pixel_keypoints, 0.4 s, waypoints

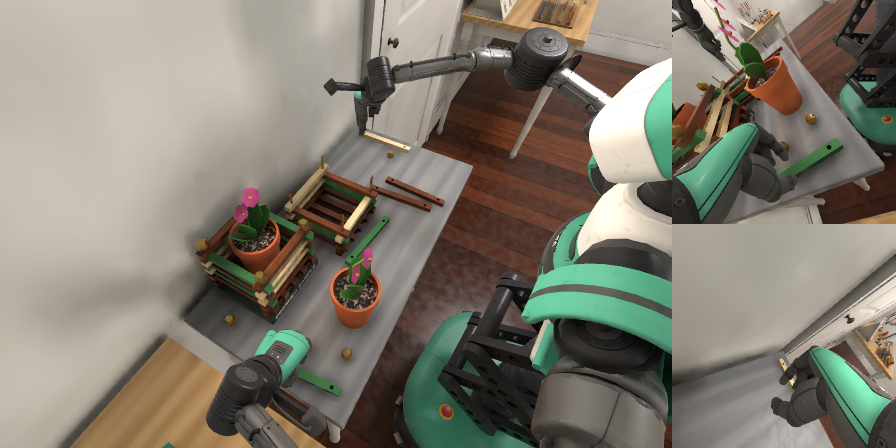R 66 -263 924, 0 61 79, -9 -79 61, 11, tips 15 29 124, 15 65 126, 6 44 74, -10 40 66, -22 39 60. L -72 270 642, 0 62 79, -39 73 -57, 11, tips 15 -29 124, 15 -65 125, 6 -43 74, -10 -40 66, -21 -39 60. Base. Camera 1514, 0 -61 -79

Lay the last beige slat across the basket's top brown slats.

R548282583542344576545336573t500500500i500499500m500500500r500500499l500500500 L454681500456727498465700503t500500500i500499500m500499500r500500500l500500499 B500500500
